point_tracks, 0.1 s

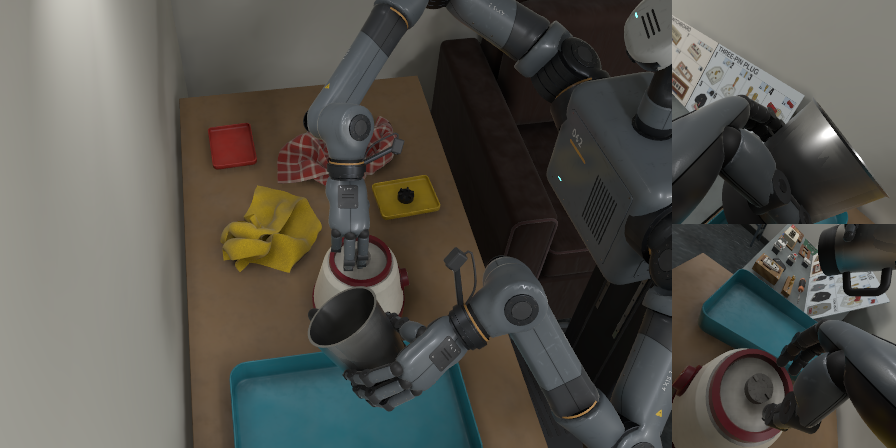R 32 41 1336, -3 64 77, 2 77 -64, 48, tips 17 14 123, 26 79 125, 6 79 125, -13 40 66. L 44 186 1056, -72 14 68, 41 -70 58, 90, tips 16 24 117, 27 -83 125, 6 -82 126, -16 -83 122. Camera 1241, 1 -64 -77
0: (356.3, 201.7, 1.244)
1: (352.3, 231.4, 1.358)
2: (353.6, 261.9, 1.315)
3: (0.017, 0.014, 0.123)
4: (0.026, 0.079, 0.125)
5: (0.006, 0.079, 0.125)
6: (-0.013, 0.040, 0.066)
10: (436.0, 355.0, 0.974)
11: (381.3, 325.8, 1.088)
12: (350.5, 389.6, 1.024)
13: (0.016, 0.024, 0.117)
14: (0.027, -0.083, 0.125)
15: (0.006, -0.082, 0.126)
16: (-0.016, -0.083, 0.122)

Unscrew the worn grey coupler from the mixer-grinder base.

0: (357.1, 201.7, 1.244)
1: (353.0, 231.6, 1.358)
2: (354.3, 261.9, 1.315)
3: (0.017, 0.015, 0.124)
4: (0.027, 0.078, 0.124)
6: (-0.013, 0.041, 0.067)
10: (437.2, 354.5, 0.973)
11: (380.4, 329.1, 1.082)
12: (353.6, 384.6, 1.027)
13: (0.016, 0.001, 0.125)
14: (0.025, -0.057, 0.120)
15: (0.006, -0.066, 0.122)
16: (-0.017, -0.077, 0.121)
